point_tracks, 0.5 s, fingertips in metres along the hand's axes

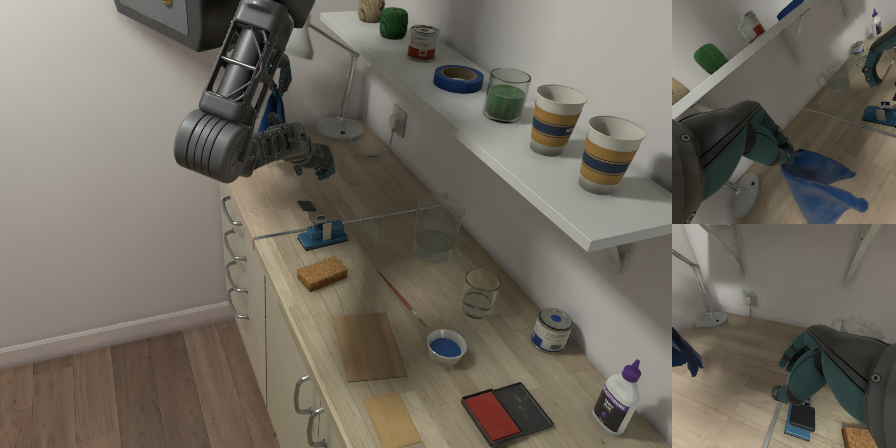R -69 -137 1512, -26 40 88, 91 -20 36, 32, tips 15 23 124, 21 70 126, 4 70 125, -12 70 122. L -158 -370 1672, 12 82 55, -99 7 11, 0, tips 15 -38 126, 21 -51 126, 4 -49 127, -12 -47 122. Base. Camera 958, 6 -82 -57
0: (319.2, 144.0, 1.407)
1: (298.1, 170.4, 1.502)
2: (317.2, 167.0, 1.521)
3 thumb: (0.015, 0.023, 0.124)
4 index: (0.021, 0.070, 0.126)
5 middle: (0.004, 0.070, 0.125)
6 ring: (-0.012, 0.070, 0.122)
10: (270.6, 47.7, 1.606)
11: (274.8, 90.5, 1.673)
12: (281.9, 89.8, 1.671)
13 thumb: (0.015, -0.038, 0.126)
14 index: (0.021, -0.051, 0.126)
15 middle: (0.004, -0.049, 0.127)
16 ring: (-0.012, -0.047, 0.122)
base: (0.000, 0.000, 0.000)

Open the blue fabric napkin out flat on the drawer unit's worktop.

0: (330.7, 146.3, 1.461)
1: (304.7, 167.3, 1.553)
2: (321.1, 163.3, 1.577)
3 thumb: (0.015, 0.025, 0.124)
4 index: (0.021, 0.069, 0.126)
5 middle: (0.004, 0.069, 0.125)
10: (272.8, 47.9, 1.595)
11: (276.8, 90.6, 1.665)
12: (284.0, 89.2, 1.667)
13 thumb: (0.016, -0.057, 0.120)
14 index: (0.020, -0.043, 0.123)
15 middle: (0.005, -0.044, 0.124)
